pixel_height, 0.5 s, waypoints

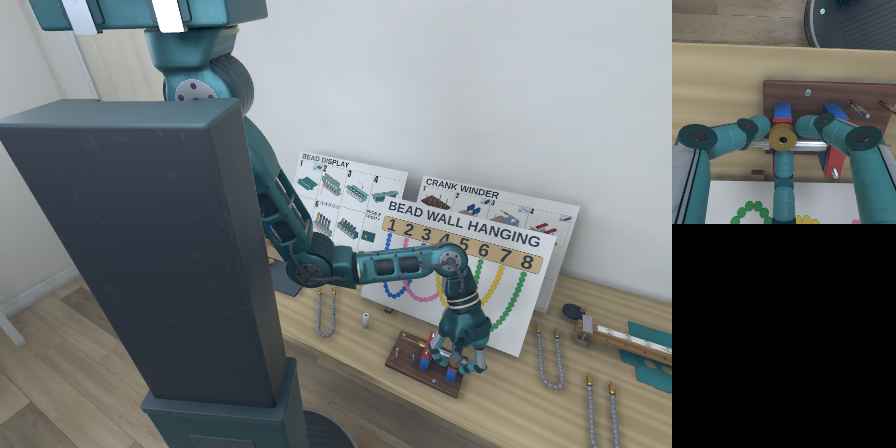R 237 656 444, -1 100 0, -53 0 85, 28, tips 0 -23 152, 18 11 152, -20 12 153. Base. Camera 738, -2 56 83, 100 3 0

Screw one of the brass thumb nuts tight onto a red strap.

R454358082501440499479t500504500i494497499m505497499 B500500500
